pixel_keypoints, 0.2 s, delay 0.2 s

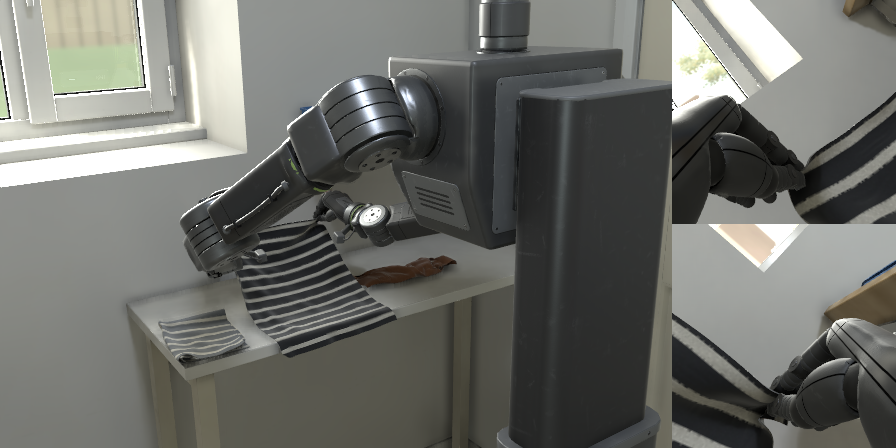R -42 -18 1668, -50 36 79, -37 -91 19, 0, tips 10 36 104, 17 40 105, 1 40 107, -10 38 102, -23 40 92. L -239 23 1550, -14 31 94, 13 95 -29, 0, tips 14 -37 105, 18 -42 106, 6 -39 106, -11 -38 102, -23 -39 92. Base. Camera 1420, -3 -96 -29

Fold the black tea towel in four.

R504454506481492506478480506t505522490i498487494m502491495r500500500l500501500 L386486507387519506386507506t501477490i498514494m497507495r500499500l500500500 B500500500
